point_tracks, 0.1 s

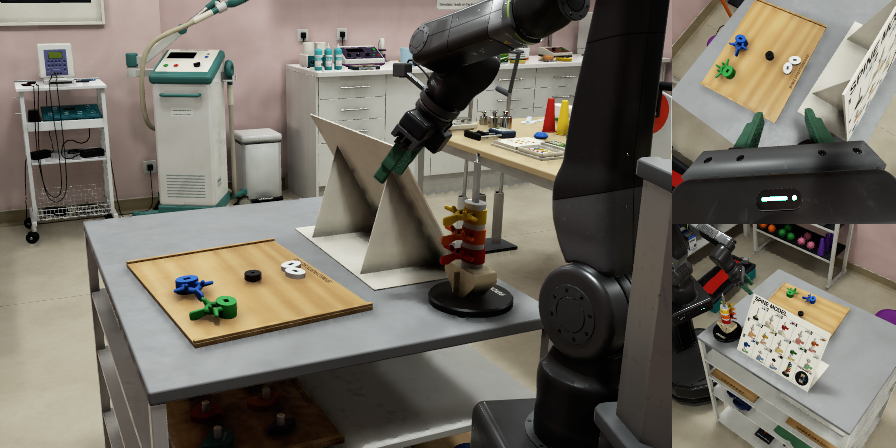R 93 -90 1303, -50 70 51, 49 -25 83, 59. Base. Camera 528, 0 -96 -29
0: (430.4, 114.0, 1.242)
1: (380.0, 174.1, 1.270)
2: (400.3, 165.1, 1.336)
base: (0.000, 0.000, 0.000)

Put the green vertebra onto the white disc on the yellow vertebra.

0: (401.0, 124.4, 1.246)
1: (352.3, 185.9, 1.262)
2: (367.3, 175.5, 1.333)
